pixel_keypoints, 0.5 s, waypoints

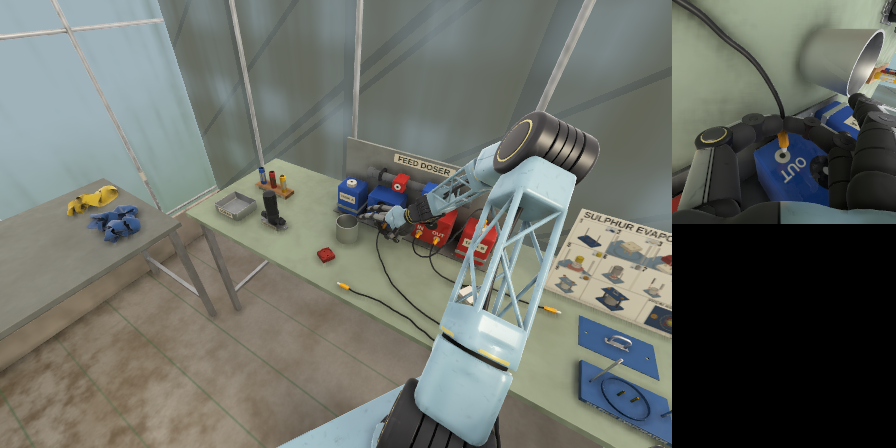R 185 24 1189, -47 28 84, -64 -76 -10, 0, tips 0 -13 160, 30 93 177, 0 8 162, -30 93 177. Base. Head -23 41. Camera 1705, 0 -76 -65

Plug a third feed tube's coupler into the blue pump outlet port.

R564493499547509499544503499t500509494i500505498m500486492r500505498 B500500500
